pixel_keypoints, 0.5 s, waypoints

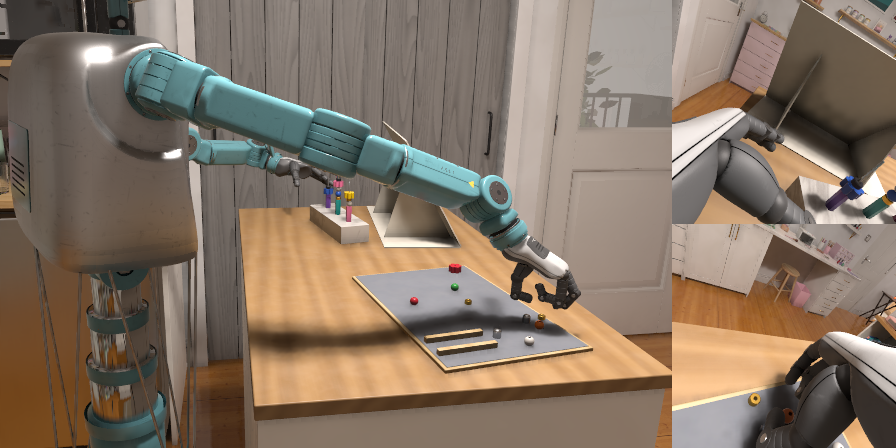R 360 146 1089, 6 91 41, 87 16 -48, 20, tips 17 22 106, 17 71 108, 7 43 74. L -62 -115 1792, 47 58 -66, -82 2 -57, 96, tips 15 12 123, 21 -106 124, 4 -106 125. Base. Camera 463, 2 -96 -27

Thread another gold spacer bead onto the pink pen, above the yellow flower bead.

R708544521695629518713636521t500504500i500495500m500500500 L460408500t500500500 B500500500
